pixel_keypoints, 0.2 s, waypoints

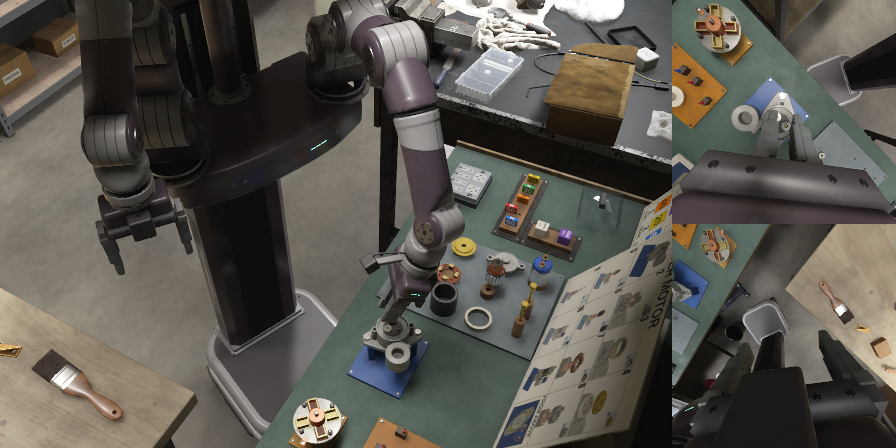R -280 45 1021, 3 68 73, -93 29 -23, 94. L 94 154 1198, -30 68 67, -8 -72 69, 20. Base. Camera 1119, -4 -68 -73

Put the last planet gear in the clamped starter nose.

R298458501354525501281559500 L567556505564603512552624517 B500500500
